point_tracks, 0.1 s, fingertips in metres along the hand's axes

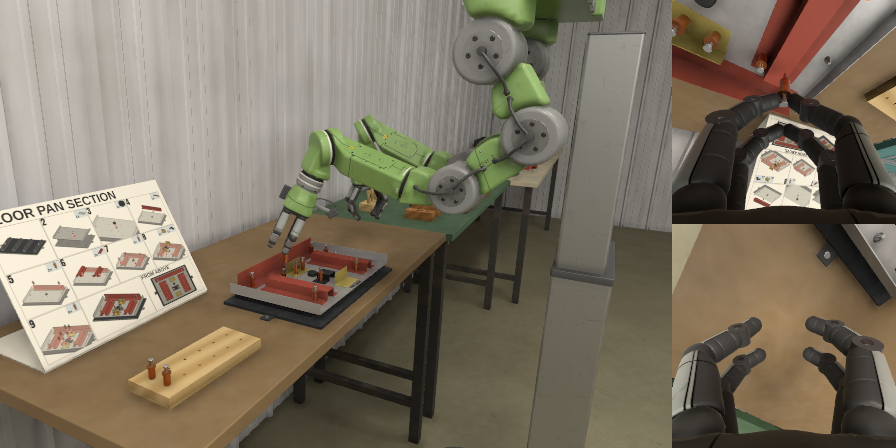R 91 -31 1552, -1 96 27, -96 6 -26, 43, tips 19 -30 147, 18 30 147, -18 29 146, -18 -29 146. L -132 48 1186, -45 87 22, 3 26 -97, 5, tips 18 10 146, 18 -11 146, -18 -6 146, -18 6 146. Base. Camera 1352, 2 -96 -27
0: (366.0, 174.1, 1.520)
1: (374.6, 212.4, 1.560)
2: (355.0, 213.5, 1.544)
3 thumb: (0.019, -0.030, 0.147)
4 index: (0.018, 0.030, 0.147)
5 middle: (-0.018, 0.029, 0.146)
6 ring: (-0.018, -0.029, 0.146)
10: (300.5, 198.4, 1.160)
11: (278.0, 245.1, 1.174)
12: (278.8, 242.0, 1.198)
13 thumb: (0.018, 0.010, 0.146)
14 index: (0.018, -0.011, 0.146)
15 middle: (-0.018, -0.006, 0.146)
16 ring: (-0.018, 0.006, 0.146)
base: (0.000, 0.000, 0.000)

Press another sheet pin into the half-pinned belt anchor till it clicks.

3 thumb: (0.019, -0.029, 0.147)
6 ring: (-0.018, -0.028, 0.146)
10: (317.8, 195.1, 1.197)
11: (296.3, 240.3, 1.215)
12: (296.6, 237.9, 1.234)
13 thumb: (0.018, 0.007, 0.145)
14 index: (0.018, -0.006, 0.144)
15 middle: (-0.018, -0.001, 0.144)
16 ring: (-0.018, 0.001, 0.144)
